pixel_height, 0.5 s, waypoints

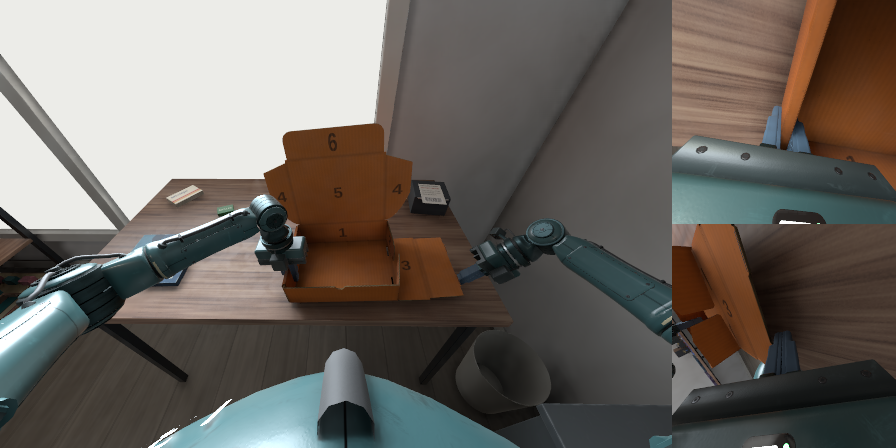R 308 510 351, -64 77 2, 77 64 -2, 0. L -114 513 366, 11 99 -2, 99 -11 -4, 9. Base. Camera 546, 0 67 74, 100 0 0

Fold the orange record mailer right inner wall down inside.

R457276050500500497540 L291275034500500500491 B500500500
